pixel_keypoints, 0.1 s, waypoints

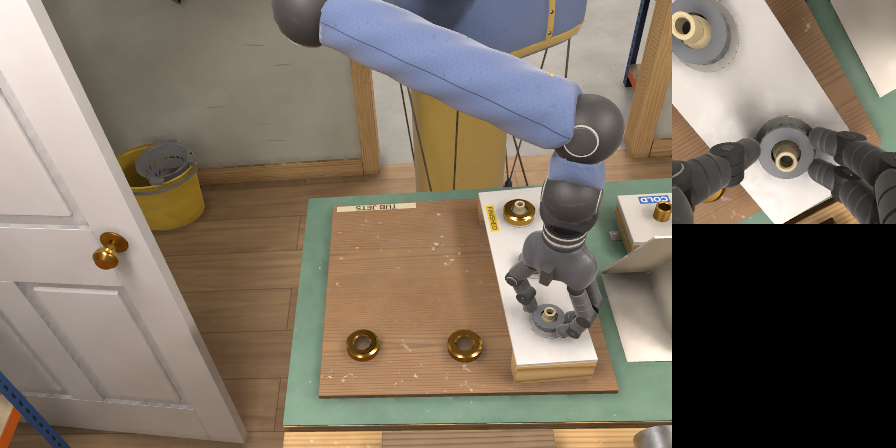R 347 143 1065, 12 69 71, 77 38 -50, 42, tips 0 -32 177, 15 31 178, -15 33 178. Base. Camera 1880, -13 -69 -71

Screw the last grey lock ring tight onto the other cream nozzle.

R721559501706612502716647500t500506498i500495499m500497500 B500500500
